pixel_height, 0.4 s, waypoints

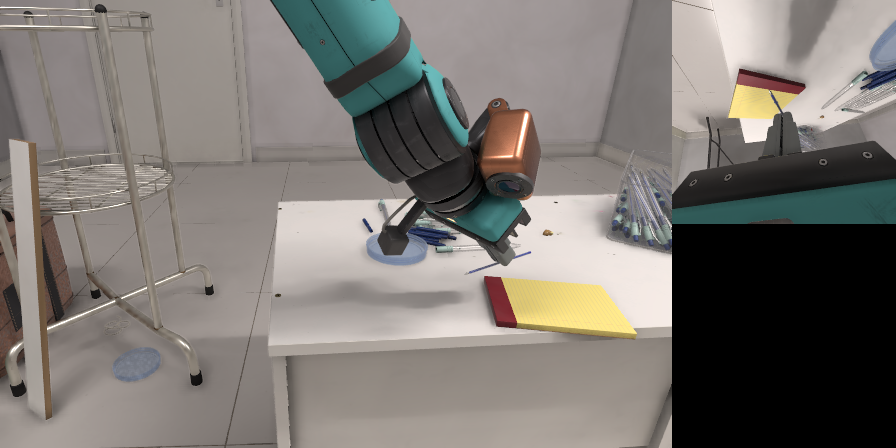R 199 239 480, 59 73 34, -50 -1 87, 1. Camera 309, 0 39 92, 100 0 0

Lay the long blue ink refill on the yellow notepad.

R564284035500501499499
